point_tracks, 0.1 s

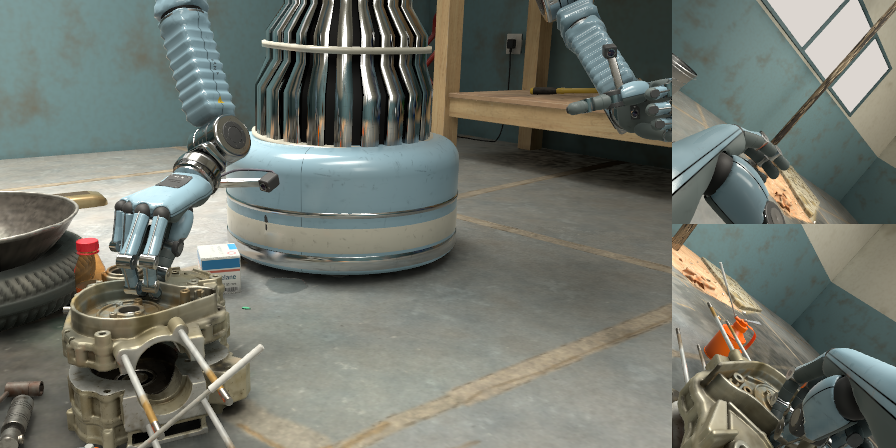R -221 73 809, -12 99 6, -30 2 -95, 0, tips 16 81 126, 25 95 127, 7 95 127, -9 65 58, -21 62 60. L 353 -151 852, -92 19 -34, -37 -10 93, 108, tips 16 -23 126, 25 -155 127, 7 -155 127, -11 -156 122, -28 -156 103. Camera 418, 1 -97 -26
0: (161.6, 184.8, 0.803)
1: (155.9, 283.2, 0.819)
2: (146.5, 284.9, 0.800)
3: (0.016, 0.081, 0.126)
4: (0.025, 0.095, 0.127)
5: (0.007, 0.095, 0.127)
6: (-0.009, 0.065, 0.058)
7: (-0.021, 0.062, 0.060)
10: (684.1, 91.7, 0.893)
11: (578.4, 106.8, 0.911)
12: (654.6, 99.9, 0.793)
13: (0.016, -0.023, 0.126)
14: (0.025, -0.155, 0.127)
15: (0.007, -0.155, 0.127)
16: (-0.011, -0.156, 0.122)
17: (-0.028, -0.156, 0.103)

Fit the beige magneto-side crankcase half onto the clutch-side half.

0: (161.0, 183.4, 0.802)
1: (155.9, 282.0, 0.818)
2: (146.4, 283.7, 0.799)
3: (0.018, 0.096, 0.120)
4: (0.024, 0.086, 0.123)
5: (0.006, 0.085, 0.122)
6: (-0.010, 0.065, 0.058)
7: (-0.019, 0.062, 0.061)
10: (684.2, 91.5, 0.894)
11: (578.6, 106.6, 0.911)
12: (654.8, 99.5, 0.793)
